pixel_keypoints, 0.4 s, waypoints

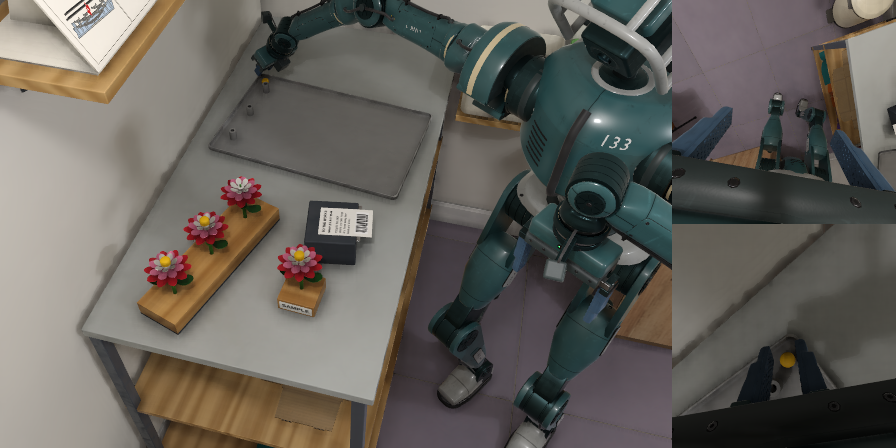R -196 -423 1862, -39 21 90, 72 -53 44, 26. L 309 89 969, 0 65 76, -69 -55 47, 110. Base. Camera 1197, 0 -65 -76

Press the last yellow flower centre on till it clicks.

R441252512 L739512500 B500500500
